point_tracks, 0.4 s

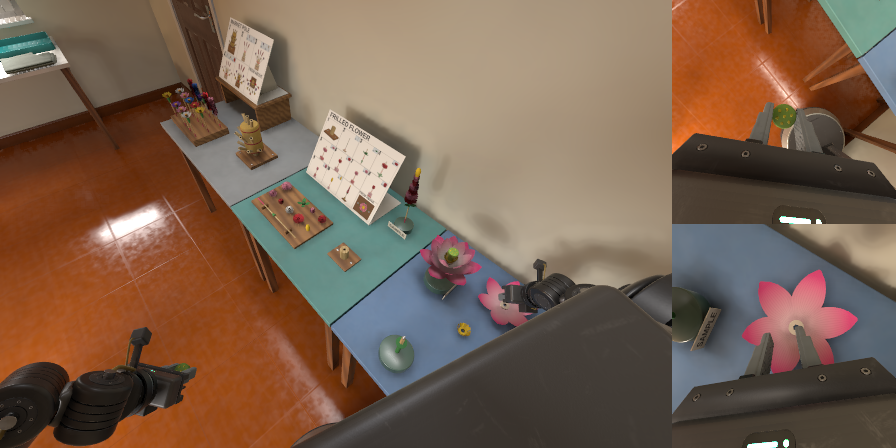R 528 225 908, 4 29 96, 99 9 -7, 32. L -323 309 624, 9 25 97, 98 15 -13, 29. Base. Head -24 50. Camera 1635, 0 -64 -77
0: (531.4, 294.3, 0.793)
1: (499.3, 295.9, 0.910)
2: (516.9, 297.8, 0.906)
10: (139.7, 386.8, 0.508)
11: (191.8, 373.0, 0.621)
12: (170.4, 368.1, 0.627)
base: (0.000, 0.000, 0.000)
head: (-0.420, 0.874)

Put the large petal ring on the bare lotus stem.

0: (534.8, 292.3, 0.807)
1: (503.8, 293.8, 0.925)
2: (521.5, 296.4, 0.919)
10: (139.4, 387.1, 0.508)
11: (185.3, 371.7, 0.622)
12: (176.5, 369.7, 0.625)
head: (-0.419, 0.875)
